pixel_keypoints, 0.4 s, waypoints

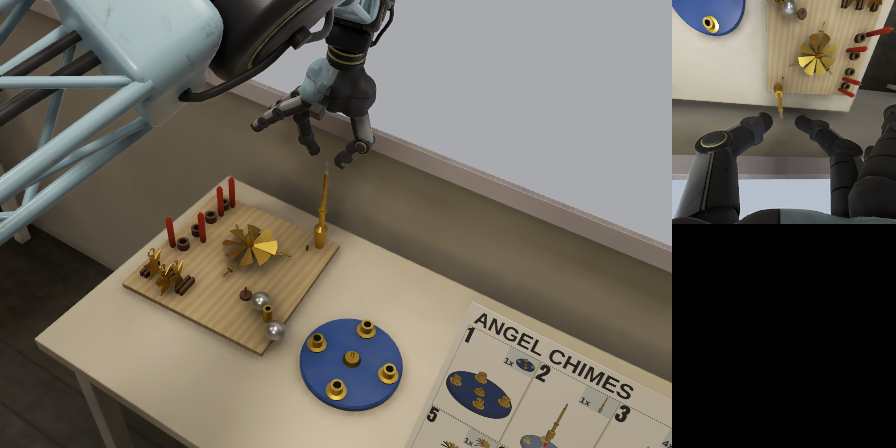R -14 -128 992, -16 68 72, -88 -42 20, 30, tips 0 -28 176, 30 125 156, 0 25 178, -30 125 156. Camera 852, 9 -71 -70

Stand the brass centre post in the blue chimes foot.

R497389585500471578475454578t500500500i500500501m500500500r500500501
